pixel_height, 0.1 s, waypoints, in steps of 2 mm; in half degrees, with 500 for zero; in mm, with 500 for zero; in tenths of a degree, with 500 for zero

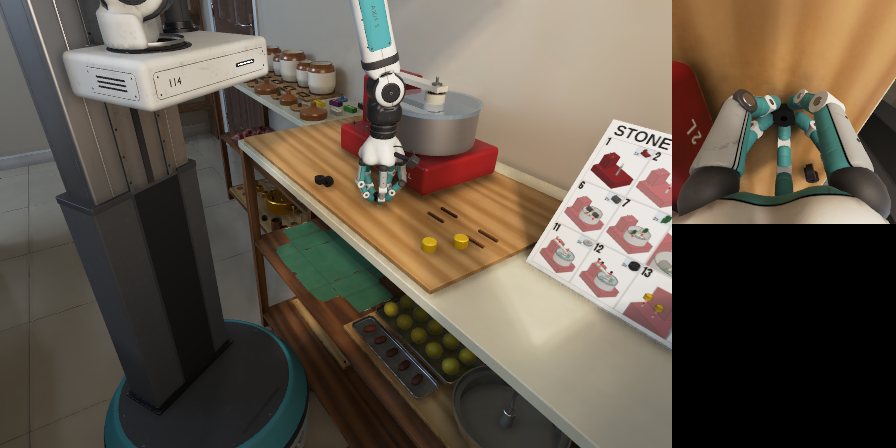R 105 478 910, 0 100 0, -96 0 29, 25, tips 0 -21 147, 20 -7 147, 12 17 147, -12 17 148, -20 -7 147. Base. Camera 1347, 0 53 85, 100 0 0

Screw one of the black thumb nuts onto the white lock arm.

R378194434500500500482t500517491i477507486m486481485r515479485l522508486 B500500500
